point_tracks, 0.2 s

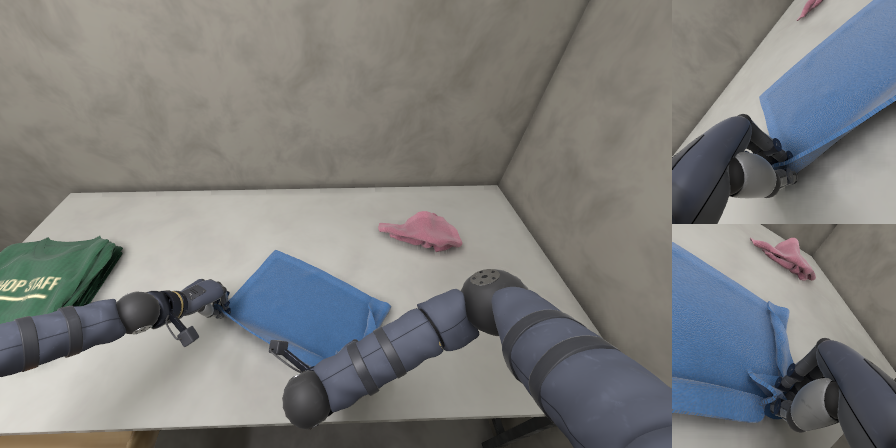R 32 313 627, 7 65 76, 68 -59 44, 0, tips 14 35 125, 22 50 126, 2 49 126, -13 47 122, -27 49 110. L -283 219 722, 5 64 77, -51 68 -53, 0, tips 16 -41 125, 23 -53 127, 4 -54 126, -13 -47 122, -28 -49 109. Base. Head 0 45. Camera 1494, 0 -71 -71
0: (347.9, 350.7, 0.536)
1: (346.9, 371.7, 0.623)
2: (353.0, 364.2, 0.631)
3: (0.014, 0.035, 0.125)
4: (0.022, 0.050, 0.126)
5: (0.002, 0.049, 0.126)
6: (-0.013, 0.047, 0.122)
7: (-0.027, 0.049, 0.110)
10: (201.8, 288.4, 0.630)
11: (218.4, 314.1, 0.717)
12: (224.2, 307.4, 0.728)
13: (0.016, -0.041, 0.125)
14: (0.023, -0.053, 0.127)
15: (0.004, -0.054, 0.126)
16: (-0.013, -0.047, 0.122)
17: (-0.028, -0.049, 0.109)
base: (0.000, 0.000, 0.000)
head: (-0.001, 0.785)

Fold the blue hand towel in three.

0: (347.9, 350.8, 0.536)
1: (346.9, 371.9, 0.623)
2: (353.0, 364.4, 0.631)
3: (0.019, 0.069, 0.109)
4: (0.019, 0.032, 0.116)
5: (0.005, 0.038, 0.121)
6: (-0.013, 0.046, 0.122)
7: (-0.028, 0.050, 0.110)
10: (201.9, 288.2, 0.630)
11: (218.3, 314.1, 0.717)
12: (224.3, 307.2, 0.728)
13: (0.019, -0.076, 0.108)
14: (0.019, -0.033, 0.117)
15: (0.005, -0.042, 0.120)
17: (-0.028, -0.050, 0.109)
